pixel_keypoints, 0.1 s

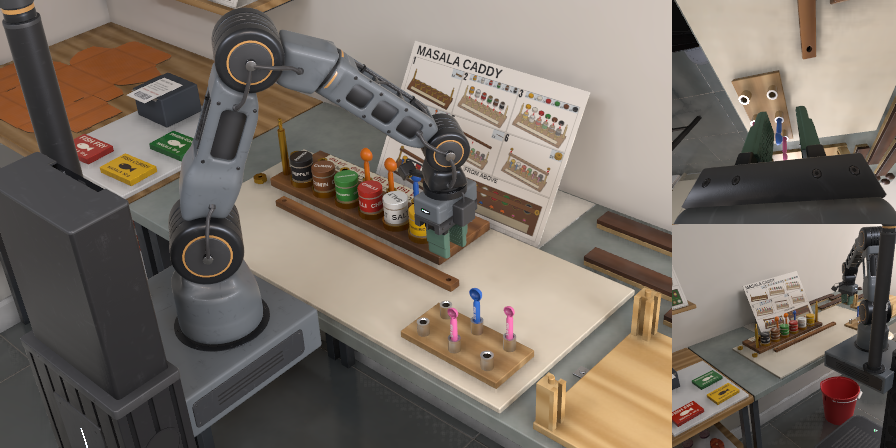R 183 30 1634, 10 82 56, 71 -45 54, 30. Base. Camera 1096, -9 -83 -55

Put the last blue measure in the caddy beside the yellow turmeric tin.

R626455476619560476638538477
